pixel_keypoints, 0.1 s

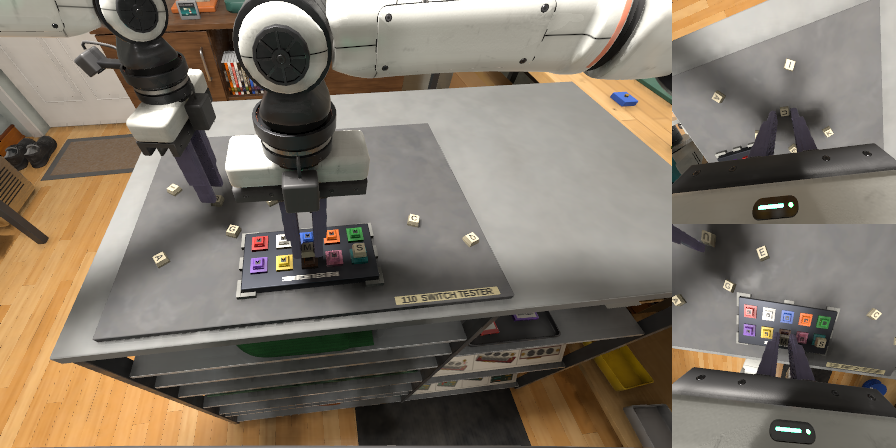R -38 30 411, -2 61 79, 99 -7 8, 17. L -208 -61 505, 0 61 79, 6 -79 61, 26. Base. Head 0 52. Camera 411, 0 -62 -79

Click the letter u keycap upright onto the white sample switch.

R466440510464535509478533506 L349357515381434512372463513 B500500500
